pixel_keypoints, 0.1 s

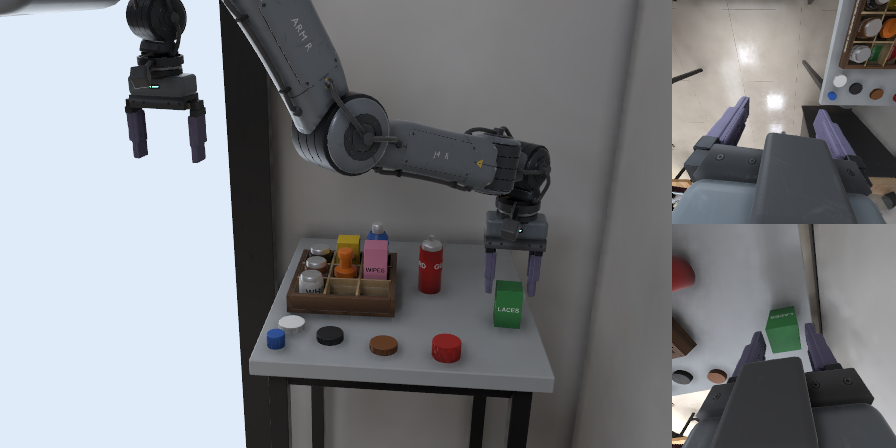R 290 102 1102, 0 94 35, 98 6 -17, 58. L -269 -117 1066, 0 94 35, 96 10 -26, 94. Base. Camera 555, 0 -94 -35

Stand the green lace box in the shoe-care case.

R677493502648591502695596502 L326278500
